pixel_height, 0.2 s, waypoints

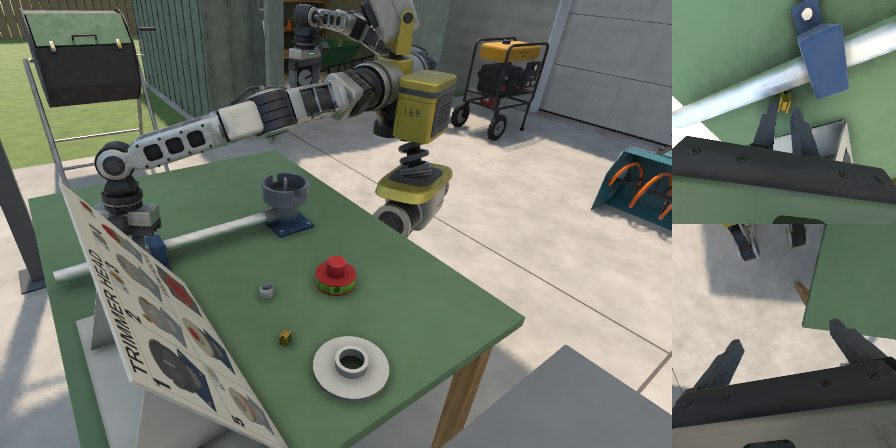R -83 324 1375, 0 100 0, -54 0 -84, 110. L -373 513 654, 0 99 -14, 100 0 1, 19. Base. Camera 553, 3 52 85, 100 -6 0

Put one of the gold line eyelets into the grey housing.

R304086229 L134269023500501500500 B500500500
